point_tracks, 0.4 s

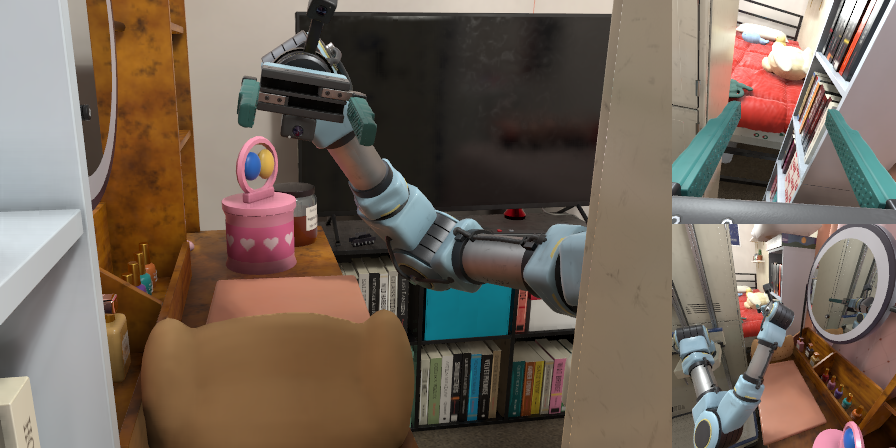R -22 -78 456, 8 39 -92, -98 -13 -14, 80. Camera 353, 0 -96 -28
0: (301.8, 91.1, 0.566)
1: (370.5, 131.1, 0.463)
2: (241.0, 110.6, 0.448)

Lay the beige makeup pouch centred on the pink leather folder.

0: (322.3, 93.3, 0.531)
1: (382.2, 206.2, 0.466)
2: (271.3, 151.5, 0.423)
